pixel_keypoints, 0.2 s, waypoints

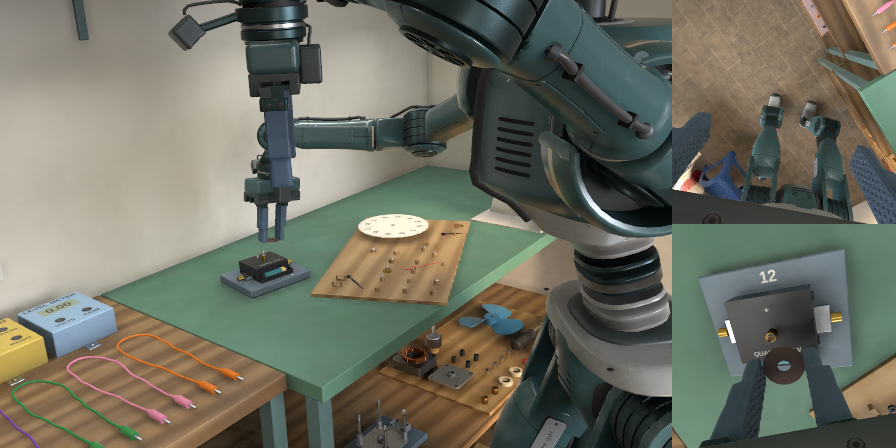R -135 23 1432, -5 97 22, 74 -12 66, 31. L -54 -66 711, 5 95 32, -3 -32 95, 110. Base. Camera 571, -5 -95 -32

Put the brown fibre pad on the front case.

R430445505419530507436527503 L438224500 B500500500
